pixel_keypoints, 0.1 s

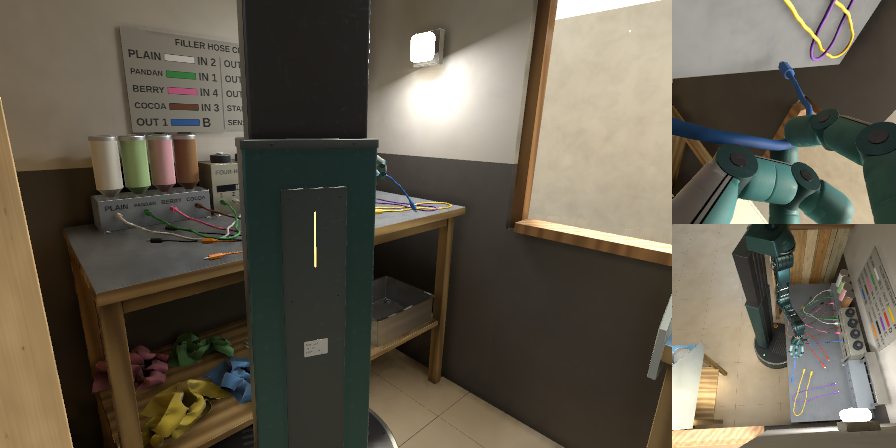R 131 -146 1180, 66 52 55, 54 -83 13, 16, tips 0 29 106, 8 5 147, -9 5 148. Base. Camera 298, 1 -97 -25

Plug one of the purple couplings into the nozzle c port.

R515406500534450500542433503t500500500i482490487m519489486 B500500500
